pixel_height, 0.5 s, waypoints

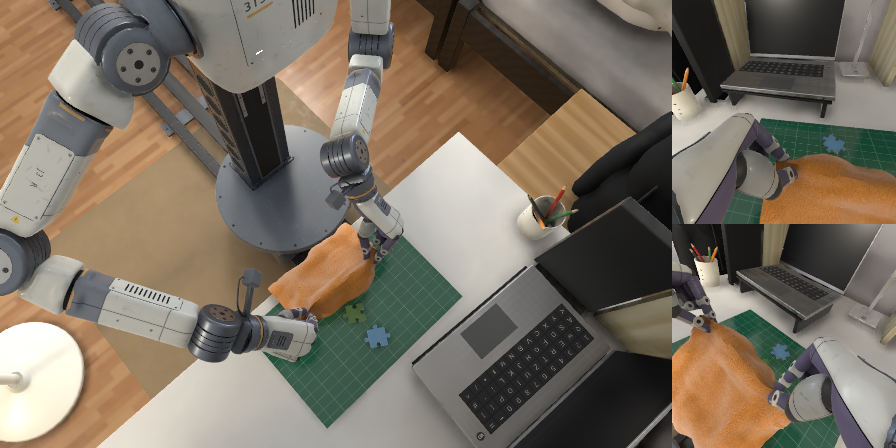R -49 981 128, 20 89 40, 91 -2 -41, 0, tips 19 35 125, 17 51 125, 6 45 63, -10 43 56, -22 42 51. L 83 982 248, -17 83 -53, -94 3 35, 0, tips 16 -37 124, 17 -52 126, 6 -45 63, -10 -43 56, -22 -42 51. Base. Camera 1092, 1 95 31, 100 -1 0

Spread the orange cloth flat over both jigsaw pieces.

R329341126491500491500t502544475i510458470m500500500r500500500l501499500 L396277125491500492500t505459476i510544469m500500501r500500500l500500500 B500500500
